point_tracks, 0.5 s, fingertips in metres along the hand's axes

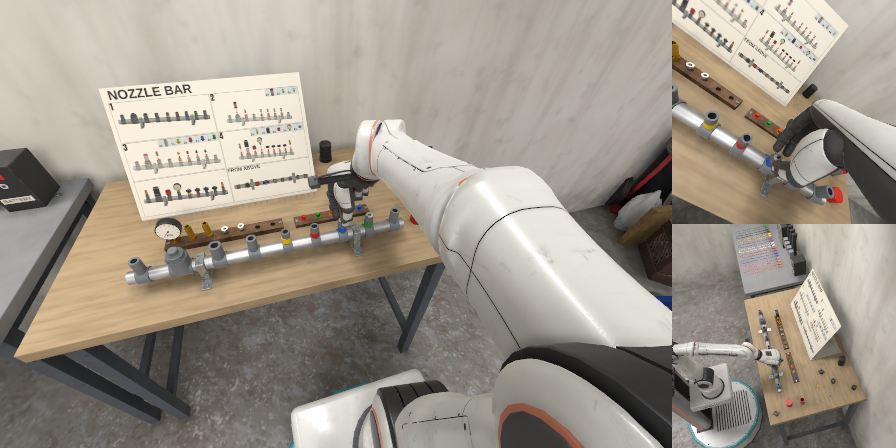R 17 -22 712, 0 72 70, -28 -67 69, 15, tips 21 46 177, 34 81 178, 9 84 178, -15 59 85, -31 57 77. Base. Camera 597, 0 -72 -70
0: (342.3, 175.3, 0.629)
1: (343.6, 218.9, 0.700)
2: (339.5, 210.0, 0.724)
3 thumb: (0.021, 0.046, 0.177)
4 index: (0.034, 0.081, 0.178)
5 middle: (0.009, 0.084, 0.178)
6 ring: (-0.015, 0.059, 0.085)
7 little: (-0.031, 0.057, 0.077)
base: (0.000, 0.000, 0.000)

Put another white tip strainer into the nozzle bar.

0: (326.2, 164.3, 0.616)
1: (330.3, 212.3, 0.680)
2: (324.5, 198.8, 0.718)
3 thumb: (0.021, 0.037, 0.177)
4 index: (0.034, 0.094, 0.178)
5 middle: (0.009, 0.094, 0.178)
6 ring: (-0.014, 0.059, 0.092)
7 little: (-0.030, 0.055, 0.082)
